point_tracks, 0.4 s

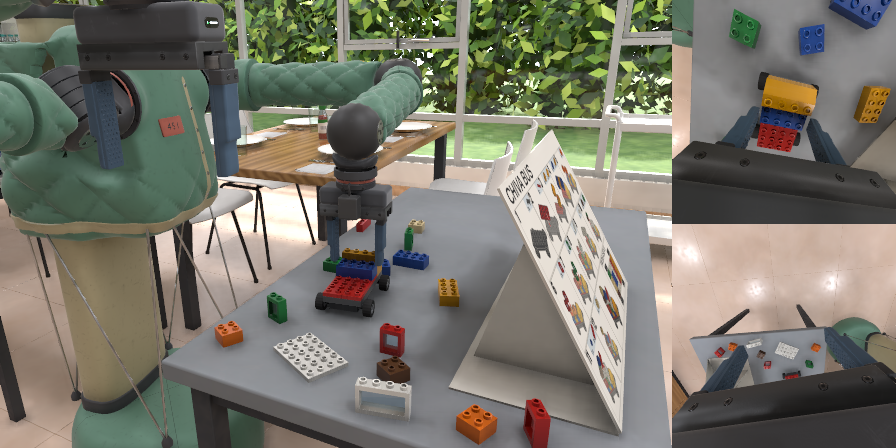R -146 -57 454, 2 95 32, -94 -9 32, 107. L 35 53 893, 3 95 32, 94 8 -32, 67. Base. Camera 1154, -2 -95 -32
0: (146.8, 5.5, 0.416)
1: (231.1, 160.1, 0.434)
2: (105.6, 152.8, 0.475)
10: (354.8, 185.4, 0.855)
11: (381.0, 257.0, 0.879)
12: (331.5, 251.7, 0.907)
base: (0.000, 0.000, 0.000)

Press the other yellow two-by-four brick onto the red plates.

0: (146.3, 5.2, 0.416)
1: (230.6, 159.7, 0.435)
2: (105.2, 152.5, 0.475)
10: (360.3, 169.5, 0.845)
11: (388.4, 243.3, 0.865)
12: (335.0, 236.5, 0.902)
